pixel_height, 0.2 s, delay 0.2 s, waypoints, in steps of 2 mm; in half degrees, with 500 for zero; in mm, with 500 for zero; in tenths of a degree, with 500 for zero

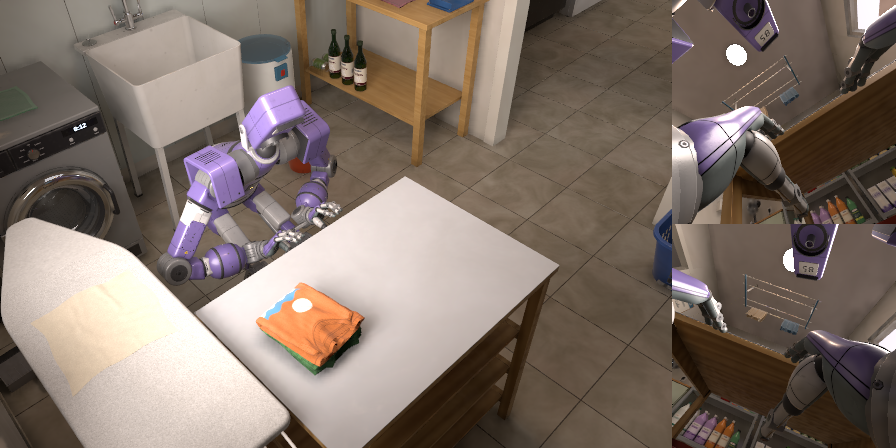R -165 1408 1446, 88 5 -48, 3 -100 -3, 96, tips 15 -12 123, 21 106 124, 4 107 126, -13 107 121. L -55 1407 1552, 66 5 -75, -4 100 3, 96, tips 15 12 123, 21 -103 125, 4 -106 125, -13 -106 121. Base. Camera 2102, -2 67 74, 100 3 0

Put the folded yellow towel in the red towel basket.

R299245348499500500500t500500500i500500501m500499500r500499500 L331223349500500499499t500500501i500498499m500500500r500500500 B500500500
